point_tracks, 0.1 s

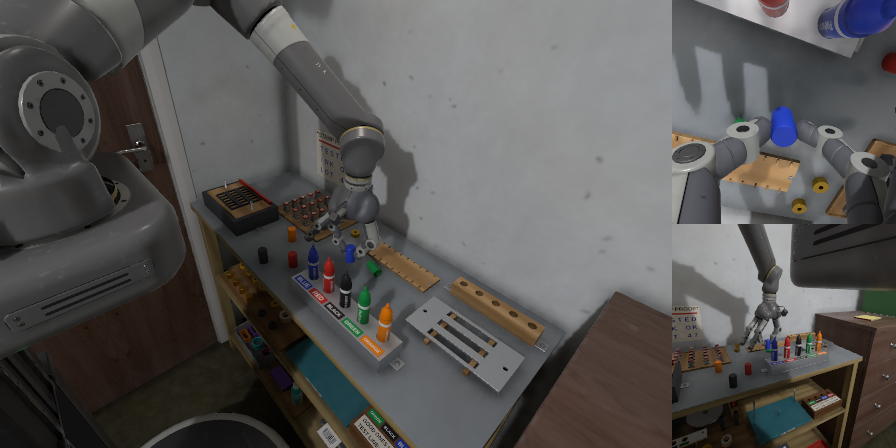R 37 58 812, -5 82 58, -82 -36 44, 19, tips 0 -23 176, 30 108 170, 0 20 178, -30 108 169. Base. Camera 584, 2 -83 -55
0: (354.1, 205.5, 0.743)
1: (356.7, 249.8, 0.803)
2: (343.3, 243.6, 0.820)
3: (0.000, -0.023, 0.176)
4: (0.030, 0.108, 0.170)
5: (0.000, 0.020, 0.178)
6: (-0.030, 0.108, 0.169)
base: (0.000, 0.000, 0.000)

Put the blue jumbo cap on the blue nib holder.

0: (344.0, 192.4, 0.708)
1: (345.1, 238.3, 0.772)
2: (335.7, 235.1, 0.781)
3: (0.000, -0.011, 0.172)
4: (0.030, 0.101, 0.174)
5: (0.000, 0.002, 0.171)
6: (-0.030, 0.100, 0.174)
